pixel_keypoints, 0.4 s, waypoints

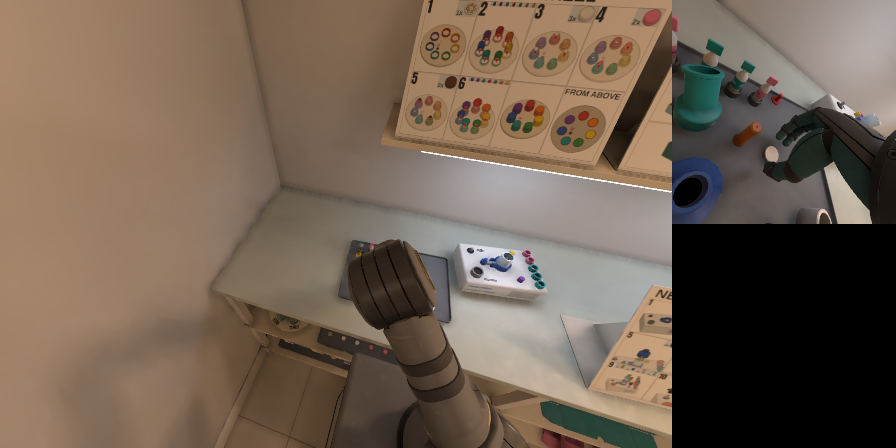R 238 174 787, 0 66 75, 73 -51 45, 33, tips 13 16 104, 20 62 105, 5 62 105. Base. Head 17 49. Camera 734, 0 -66 -75

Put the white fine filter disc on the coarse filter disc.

R582553515566592512578574516t500500500m500500500 B500500500
